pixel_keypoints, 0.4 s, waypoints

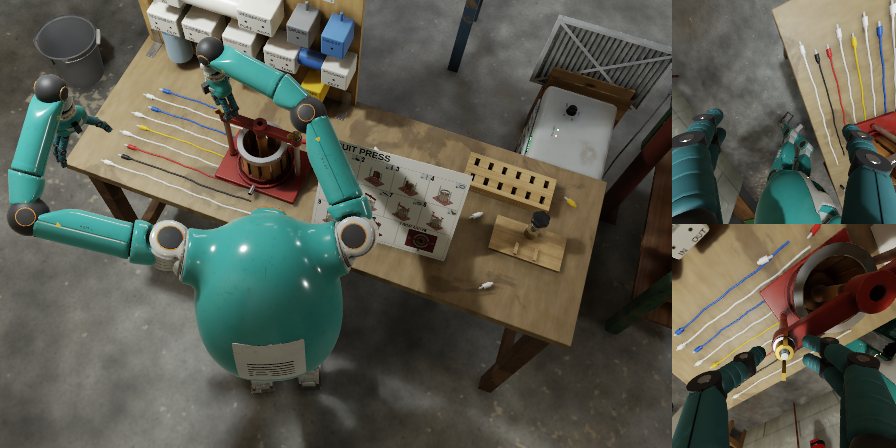R -322 -333 1832, -2 44 90, 62 71 -34, 40, tips 0 -29 146, 12 28 147, -12 28 146. L -671 -213 1706, -2 43 90, 72 -62 31, 126, tips 0 75 145, 12 -74 147, -12 -74 147. Base. Camera 1771, 3 -44 -90

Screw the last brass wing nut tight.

R381287503383319502392335504t500508500i500492500m500494500 L234341500 B500500500
